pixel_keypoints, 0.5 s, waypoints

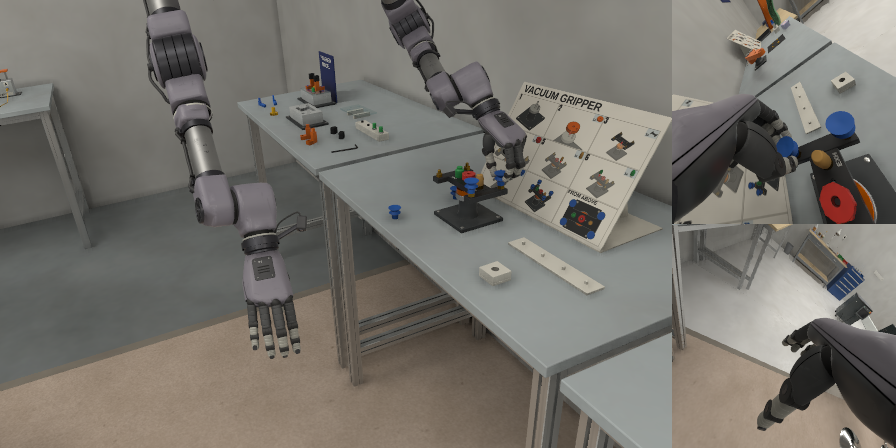R -90 181 973, 8 89 46, 23 43 -87, 96, tips 15 -12 123, 26 105 124, 5 106 125, -16 106 122, -40 102 103. L 377 -115 1268, 12 89 43, -53 -31 79, 23, tips 15 -27 124, 22 -66 125, 5 -65 125, -12 -43 56, -28 -40 51. Base. Camera 640, -8 -89 -46

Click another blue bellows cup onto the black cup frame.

R439566499 L663340495651410505676422486t500515500i502484500m500483500r500503509l500502508 B500500500
